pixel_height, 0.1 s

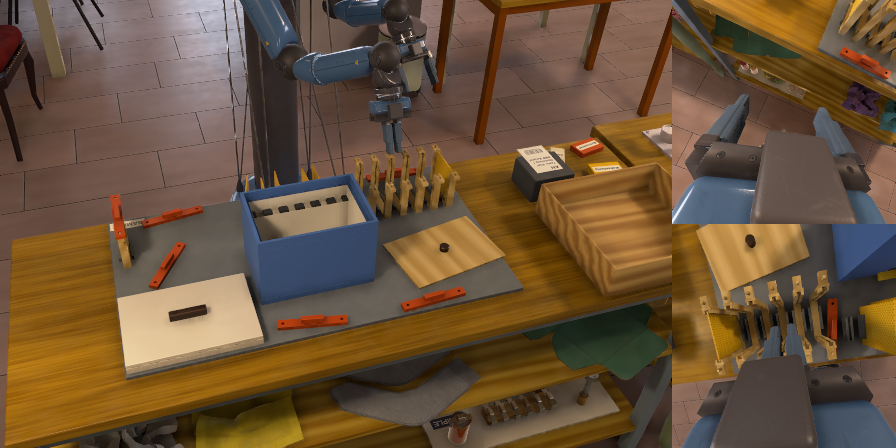R 164 1026 1493, 13 89 -43, -95 0 -30, 11. L 265 1058 1870, 34 77 -54, -85 0 -53, 94. Base. Camera 1200, 1 65 76, 100 -2 0

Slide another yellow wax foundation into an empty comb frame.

R373150173500500501500 L419083142 B500500500
